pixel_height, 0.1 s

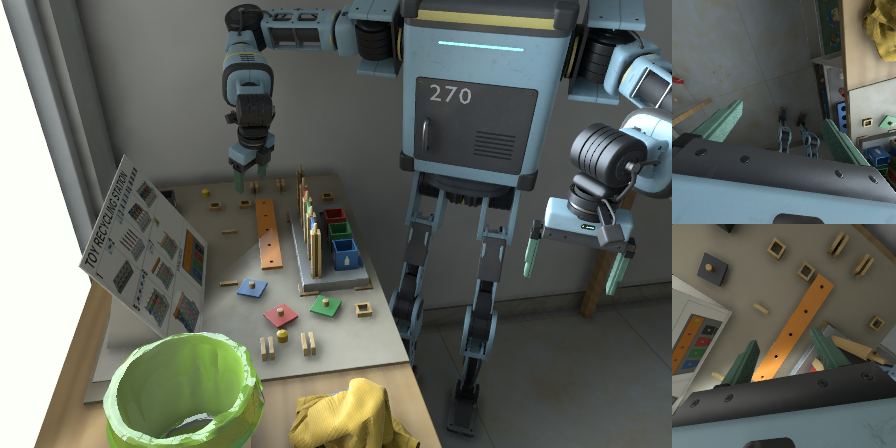R -208 598 1144, -15 96 26, 56 -14 82, 72. L 367 503 641, 0 100 0, -94 0 35, 110. Base. Camera 771, 0 54 84, 100 -1 0

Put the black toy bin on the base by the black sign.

R233178162502516504500 L569275269 B500500500
